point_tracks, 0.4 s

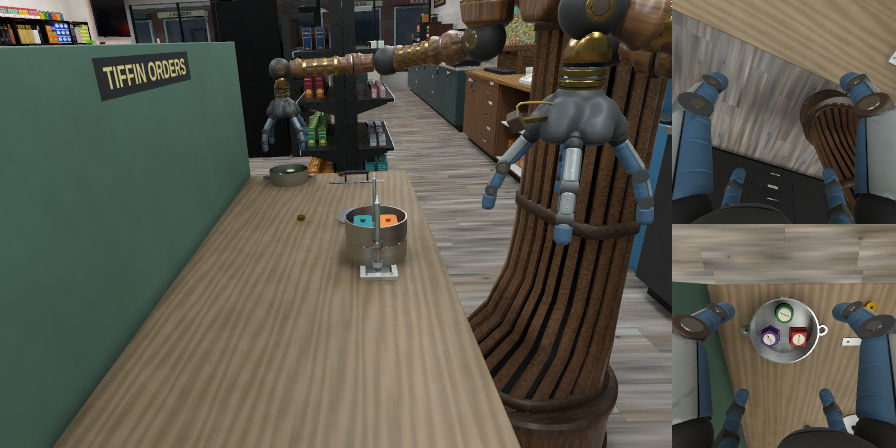R -201 -327 1822, 5 92 38, 68 25 -69, 180, tips 0 -100 179, 99 0 179, 0 100 179, -100 0 179. L 355 -27 709, 5 92 38, -91 -11 40, 195, tips 0 110 179, 110 0 179, 0 -110 179, -110 0 179. Base. Camera 537, -5 -93 -38
0: (282.6, 111.8, 1.776)
1: (270.9, 139.1, 1.891)
2: (300.8, 145.3, 1.753)
3: (0.000, -0.100, 0.179)
4: (0.099, 0.000, 0.179)
5: (0.000, 0.100, 0.179)
6: (-0.100, 0.000, 0.179)
10: (572.7, 129.0, 0.664)
11: (489.4, 199.2, 0.752)
12: (642.1, 212.9, 0.666)
13: (0.000, 0.110, 0.179)
14: (0.110, 0.000, 0.179)
15: (0.000, -0.110, 0.179)
16: (-0.110, 0.000, 0.179)
base: (0.000, 0.000, 0.000)

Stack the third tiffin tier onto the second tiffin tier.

0: (284.3, 130.1, 1.804)
1: (272.6, 155.9, 1.918)
2: (302.3, 163.3, 1.780)
